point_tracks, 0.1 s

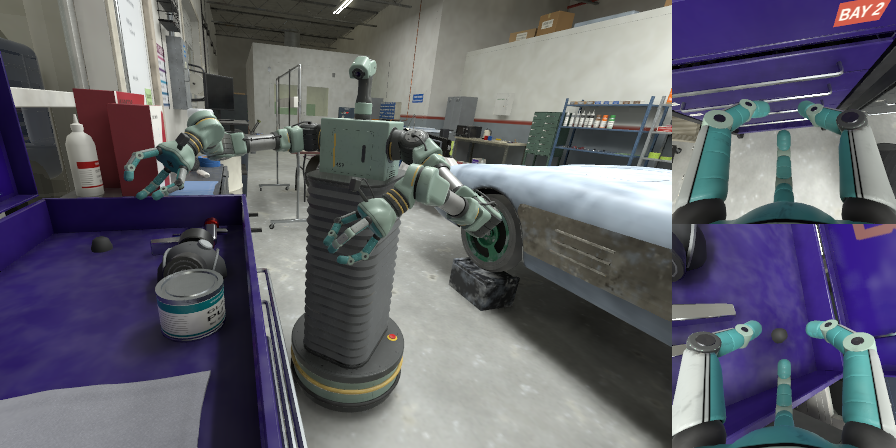R -442 -82 731, -38 74 -55, -92 -38 13, 58, tips 0 -37 147, 32 19 147, -32 19 147. L -1 54 694, -79 61 -4, -47 -58 66, 38, tips 0 27 147, 23 -14 146, -23 -14 146. Camera 427, 5 -94 -33
0: (177.0, 154.8, 0.797)
1: (157.0, 193.5, 0.726)
2: (128.7, 181.3, 0.736)
3: (0.000, -0.037, 0.147)
4: (0.032, 0.019, 0.147)
5: (-0.032, 0.019, 0.147)
10: (377.9, 214.5, 0.699)
11: (328.5, 239.5, 0.713)
12: (341.0, 256.3, 0.675)
13: (0.000, 0.027, 0.147)
14: (0.023, -0.014, 0.146)
15: (-0.023, -0.014, 0.146)

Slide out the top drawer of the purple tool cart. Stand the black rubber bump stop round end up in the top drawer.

0: (168.6, 164.4, 0.776)
1: (144.7, 207.2, 0.713)
2: (117.3, 191.8, 0.724)
10: (358.1, 227.0, 0.678)
11: (309.1, 254.4, 0.695)
12: (322.0, 273.0, 0.660)
14: (0.024, -0.013, 0.147)
15: (-0.024, -0.013, 0.147)
